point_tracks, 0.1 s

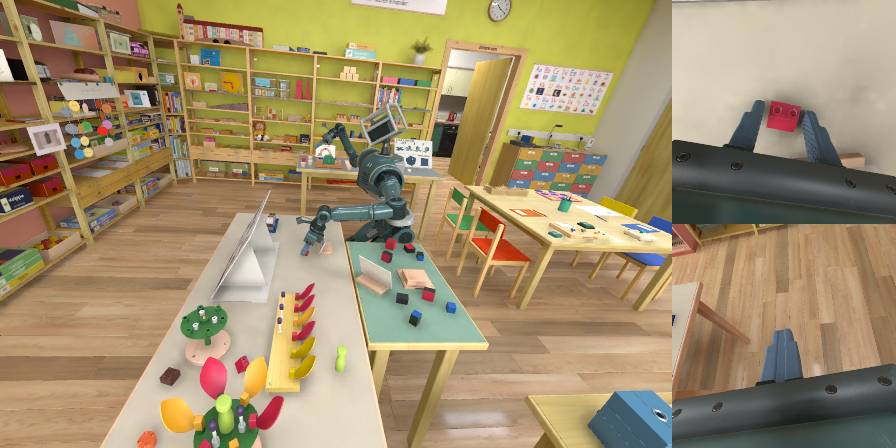R -139 -540 1959, -80 59 9, -22 -43 87, 0. L -141 119 1277, -44 77 46, 21 -40 89, 44. Base. Camera 695, 9 -90 -44
0: (328.9, 135.2, 1.948)
1: (315.4, 146.1, 1.950)
2: (314.9, 145.6, 1.968)
10: (314.9, 228.9, 1.222)
11: (306.3, 245.7, 1.305)
12: (301.9, 252.5, 1.248)
base: (0.000, 0.000, 0.000)

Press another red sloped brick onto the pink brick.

10: (314.7, 228.8, 1.222)
11: (305.0, 247.7, 1.288)
12: (303.3, 250.3, 1.266)
